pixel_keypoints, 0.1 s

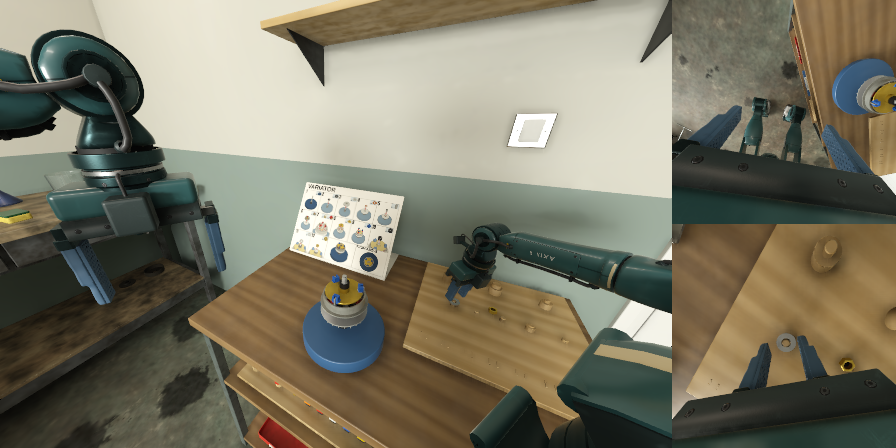R 346 201 644, -8 82 57, 94 -12 31, 37. L -214 64 284, 0 91 42, 87 -21 45, 110. Base. Head -30 25. Camera 510, 0 -91 -42

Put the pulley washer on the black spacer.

R637560502611607502626600502 L296434500 B500500500 E500500
